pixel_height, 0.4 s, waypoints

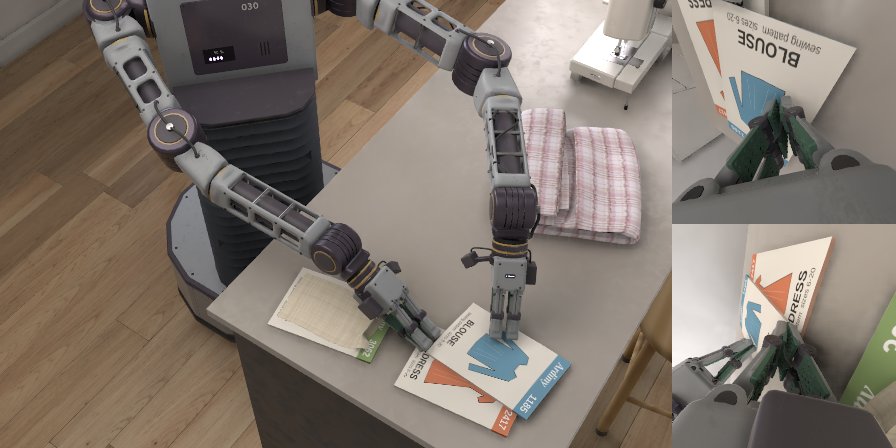R 96 1332 889, 69 53 -49, -44 85 30, 3. L 242 1326 895, -6 84 -54, 8 54 84, 4. Camera 1352, -4 75 66, 100 5 0

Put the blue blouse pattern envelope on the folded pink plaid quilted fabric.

R423337013501500501503 L517300024501500500503
